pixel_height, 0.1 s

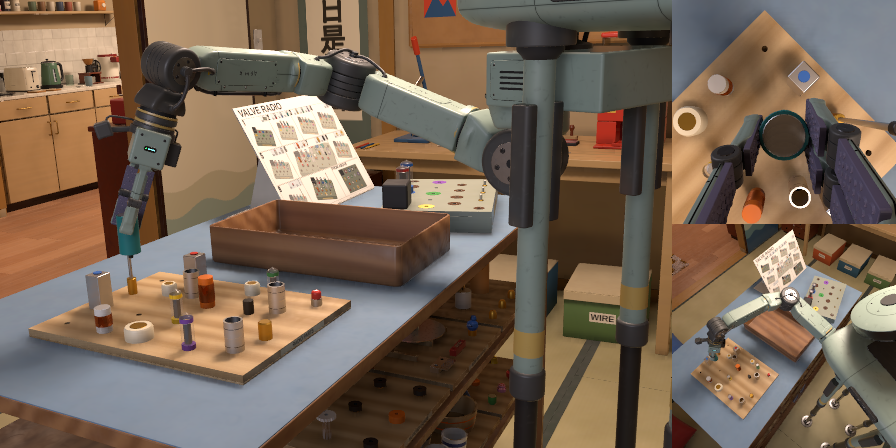R -337 278 1156, -34 93 -9, -27 0 96, 32. Base. Camera 439, -1 25 97, 100 4 0

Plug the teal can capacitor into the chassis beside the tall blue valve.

R160206171500500499468 B500500500
